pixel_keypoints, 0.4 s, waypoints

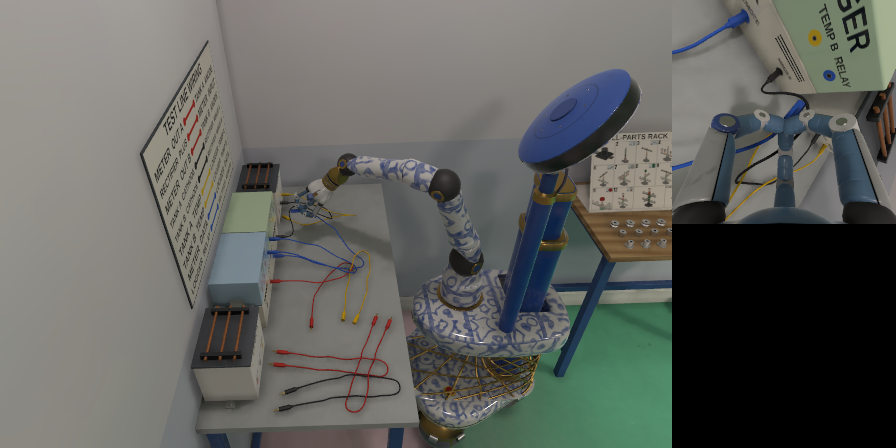R -122 -46 1667, -65 58 50, -36 -81 47, 0, tips 0 -7 133, 6 4 131, -7 6 134. Base. Camera 1134, -3 -78 -63

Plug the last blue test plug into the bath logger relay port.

R478446500457481498455475498t500512491i488493490m515489486 B500500500
